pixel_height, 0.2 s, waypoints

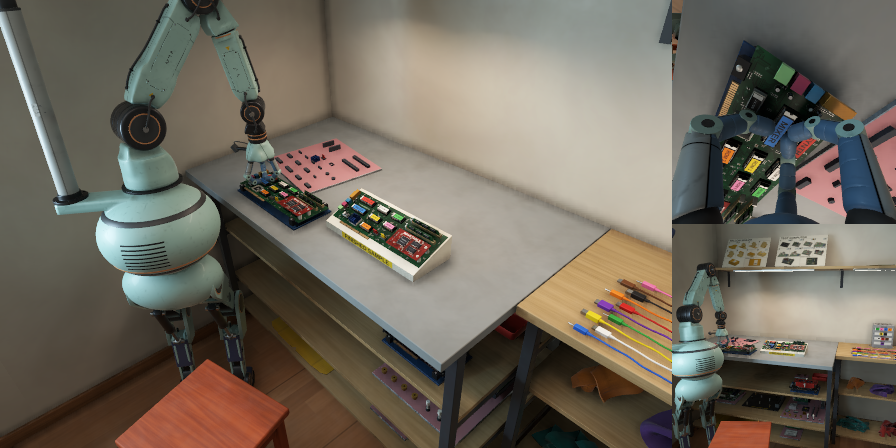R -285 777 1439, 0 100 -1, 75 0 66, 12, tips 0 -19 129, 7 9 130, -6 9 130. Base. Camera 805, -3 55 83, 100 6 0

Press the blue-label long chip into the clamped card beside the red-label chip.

R264179035500500500517t500491503i510505501m487506501 B500500500
